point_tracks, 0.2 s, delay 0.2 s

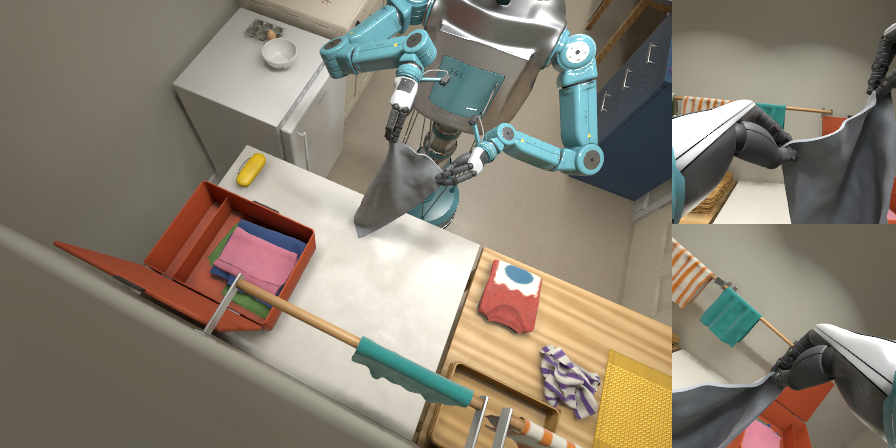R 143 -219 937, -21 82 52, -34 44 -83, 0, tips 16 39 125, 22 49 125, 4 48 125. L 285 -127 1018, -89 39 25, 1 -52 86, 0, tips 16 -37 125, 22 -50 125, 5 -51 125. Base. Camera 1278, 2 -41 -91
0: (407.5, 86.7, 0.874)
1: (393.2, 134.4, 0.945)
2: (391.5, 136.3, 0.929)
3: (0.016, 0.039, 0.125)
4: (0.022, 0.049, 0.125)
5: (0.004, 0.048, 0.125)
10: (483.3, 157.4, 0.989)
11: (438.9, 175.0, 1.027)
12: (440.6, 178.0, 1.010)
13: (0.016, -0.037, 0.125)
14: (0.022, -0.050, 0.125)
15: (0.005, -0.051, 0.125)
base: (0.000, 0.000, 0.000)

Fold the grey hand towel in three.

0: (405.9, 83.5, 0.889)
1: (394.8, 131.9, 0.956)
2: (394.0, 133.8, 0.939)
3: (0.019, 0.072, 0.109)
4: (0.018, 0.028, 0.115)
5: (0.005, 0.040, 0.120)
10: (493.9, 150.6, 0.963)
11: (449.3, 171.2, 1.012)
12: (450.2, 173.4, 0.994)
13: (0.019, -0.070, 0.110)
14: (0.018, -0.029, 0.115)
15: (0.005, -0.042, 0.120)
